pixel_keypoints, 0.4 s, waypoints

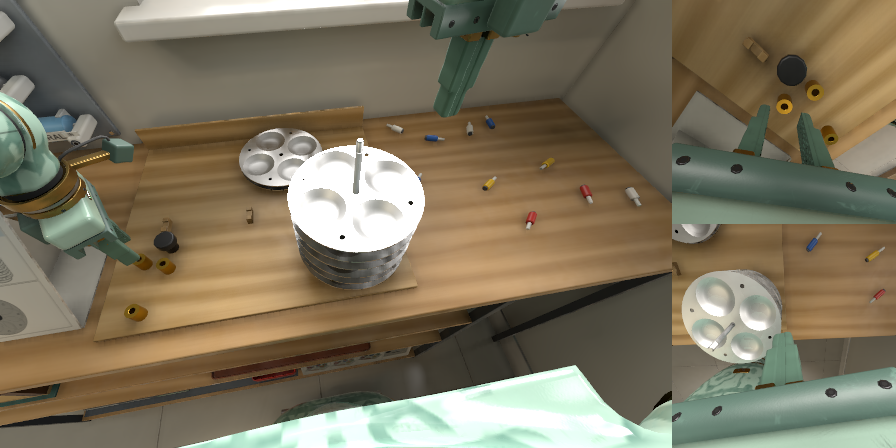R 116 -127 282, -1 55 84, 94 -28 19, 0. L -324 35 417, 0 55 84, 64 64 -42, 33. Base. Camera 439, 0 -55 -84

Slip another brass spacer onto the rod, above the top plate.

R674104502600319500621313503 L228465521297554516286520515
